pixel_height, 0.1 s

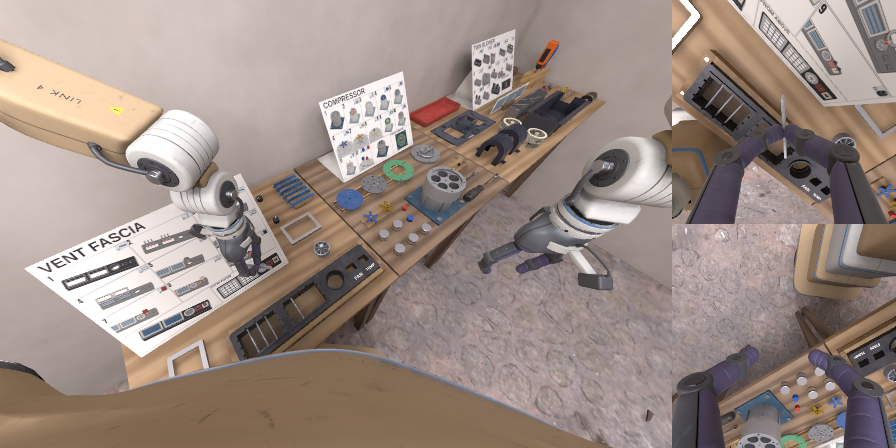R 322 395 180, 0 100 0, -100 0 -1, 50, tips 0 -34 146, 0 33 147. L -186 476 226, 2 100 -2, 8 2 100, 0, tips 0 7 145, 0 -6 146. Base. Camera 647, 0 81 58, 100 0 0

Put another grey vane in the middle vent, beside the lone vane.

R505267252500500500499t500500500i500500500 L272274143500531498501t500485492i500522488 B500500500
